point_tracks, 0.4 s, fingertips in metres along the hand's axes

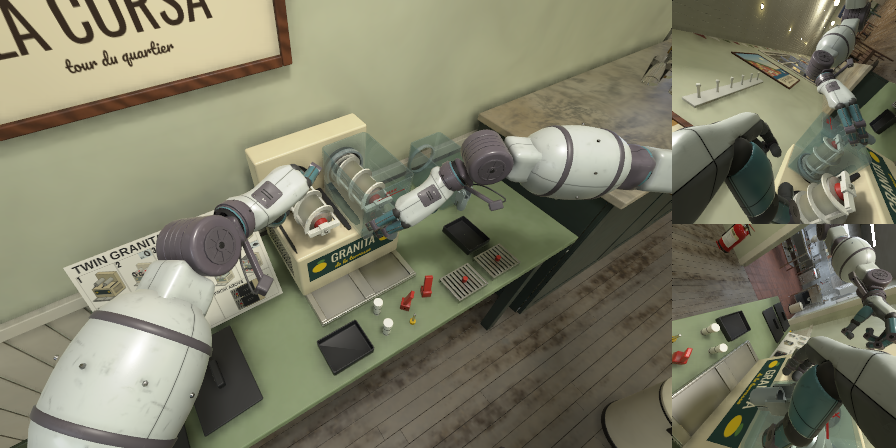R 140 -12 815, -33 20 92, -79 47 -38, 90, tips 23 2 153, 30 113 155, 5 113 154. L -81 -53 664, 6 -3 100, -62 78 6, 28, tips 24 -24 133, 25 -92 135, 8 -54 92. Base. Camera 869, -2 -66 -75
0: (420.2, 205.5, 0.704)
1: (408.5, 207.6, 0.836)
2: (375.7, 228.7, 0.794)
3 thumb: (0.023, 0.002, 0.153)
4 index: (0.030, 0.113, 0.155)
5 middle: (0.005, 0.113, 0.154)
10: (280.7, 192.6, 0.544)
11: (286.9, 206.0, 0.665)
12: (301.9, 186.9, 0.662)
13 thumb: (0.024, -0.024, 0.133)
14 index: (0.025, -0.092, 0.135)
15 middle: (0.008, -0.054, 0.092)
base: (0.000, 0.000, 0.000)

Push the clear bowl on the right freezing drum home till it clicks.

0: (416.4, 202.0, 0.712)
1: (405.2, 204.6, 0.844)
2: (372.8, 225.3, 0.801)
3 thumb: (0.020, 0.003, 0.153)
4 index: (0.030, 0.113, 0.154)
5 middle: (0.006, 0.113, 0.154)
10: (280.5, 192.5, 0.545)
11: (286.8, 206.0, 0.666)
12: (301.8, 186.8, 0.663)
14 index: (0.025, -0.092, 0.134)
